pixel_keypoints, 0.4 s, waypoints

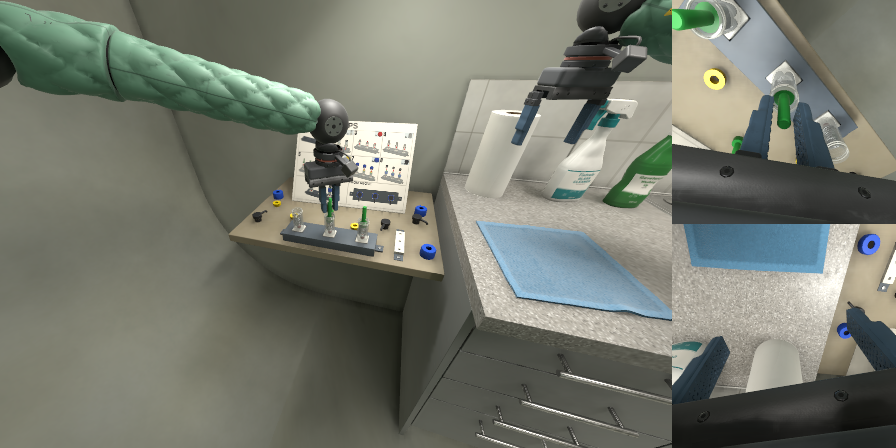R 439 -180 469, 0 81 58, -100 5 -6, 110. L -17 -47 598, 0 82 58, -94 20 -29, 21. Camera 428, 0 -81 -58

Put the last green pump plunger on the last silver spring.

R743267500736369499678371500 L491389471485459476500455476
